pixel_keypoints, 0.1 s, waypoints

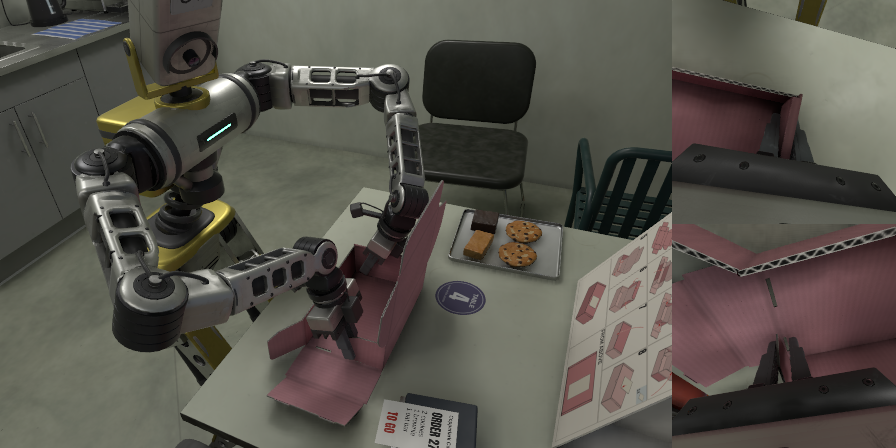R 28 228 953, 31 84 45, 42 -54 72, 16. L 71 93 1154, -36 66 66, 43 -52 74, 13. Base. Camera 1521, -6 -82 -58

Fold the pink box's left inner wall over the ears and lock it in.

R494609500510694500518673500 L554511502533557500529568504 B501500500
